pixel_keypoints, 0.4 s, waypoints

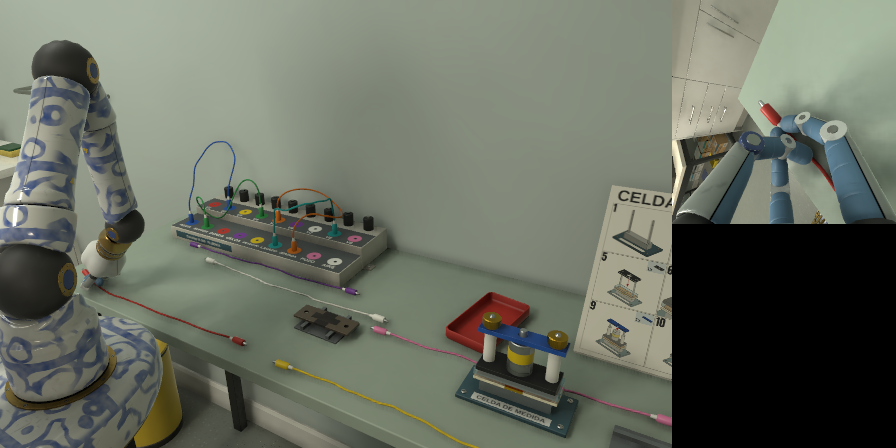R -561 126 1259, -56 49 66, 61 79 -7, 9, tips 0 22 117, 9 0 142, -6 -4 139. Base. Camera 626, -5 -91 -41

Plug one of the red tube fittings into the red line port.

R269502490250540486260557485t500500500i484498491m515500491 B500500500
